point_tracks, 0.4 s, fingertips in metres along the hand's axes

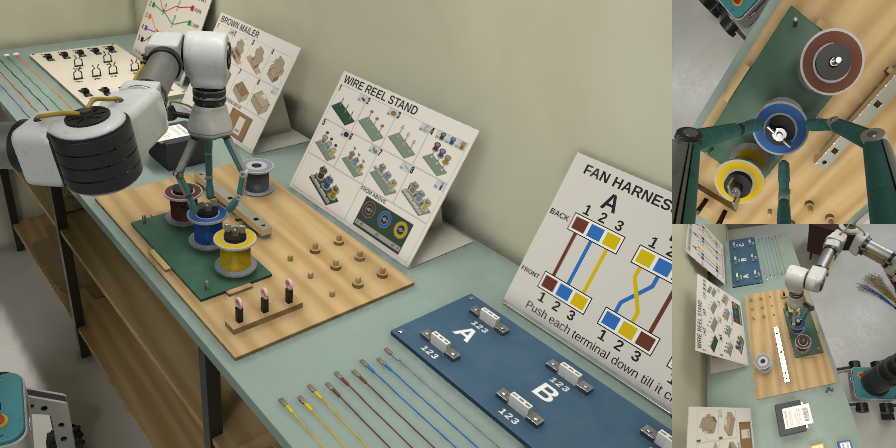R -243 -42 1320, -7 88 48, 73 -28 62, 62, tips 0 -38 200, 32 18 199, -32 19 199. Base. Camera 747, 5 -86 -50
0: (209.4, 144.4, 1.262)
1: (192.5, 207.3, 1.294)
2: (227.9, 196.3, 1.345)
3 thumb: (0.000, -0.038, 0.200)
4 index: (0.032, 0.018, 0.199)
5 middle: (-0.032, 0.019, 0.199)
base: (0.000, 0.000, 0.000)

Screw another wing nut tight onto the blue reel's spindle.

0: (202.8, 145.7, 1.256)
1: (196.9, 206.4, 1.301)
2: (215.5, 198.7, 1.331)
3 thumb: (0.000, -0.017, 0.200)
4 index: (0.016, 0.009, 0.199)
5 middle: (-0.016, 0.009, 0.199)
